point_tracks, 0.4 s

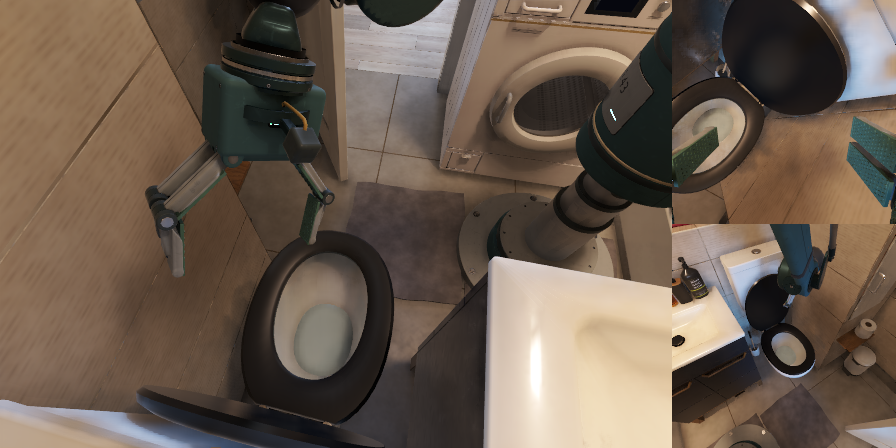R -113 32 450, -22 85 48, -81 11 -57, 164. Camera 1311, -4 -48 -88
0: (256.8, 160.2, 0.393)
1: (307.9, 238.1, 0.503)
2: (168.5, 260.3, 0.398)

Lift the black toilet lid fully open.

done
